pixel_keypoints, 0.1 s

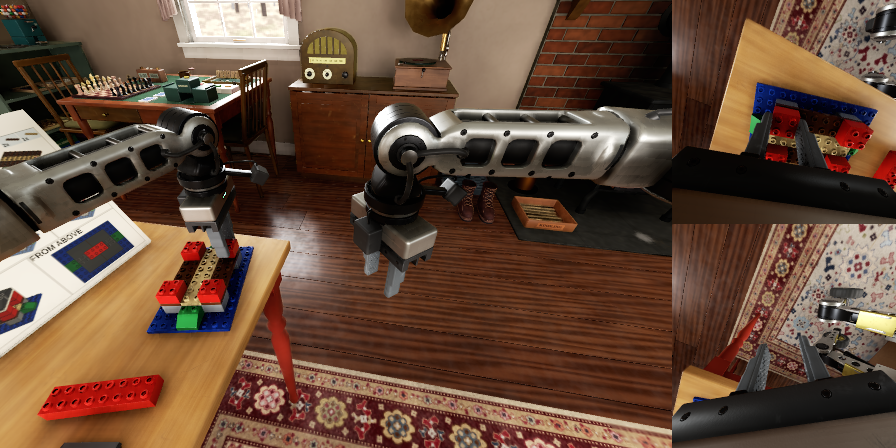R 67 79 412, 0 79 61, 51 53 -68, 38. L -206 37 516, 0 79 61, 3 61 -79, 30. Base. Camera 404, 0 -79 -62

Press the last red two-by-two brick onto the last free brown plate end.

L372448505389536528391525482 B500500500
